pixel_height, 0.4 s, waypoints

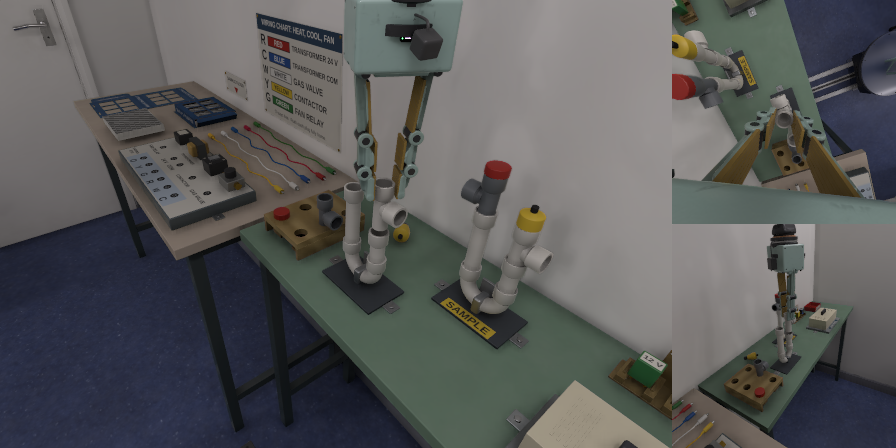R 74 285 515, 0 100 0, -99 0 -15, 32. Camera 517, 0 58 82, 100 -1 0

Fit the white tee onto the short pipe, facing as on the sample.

R383181231500500500488
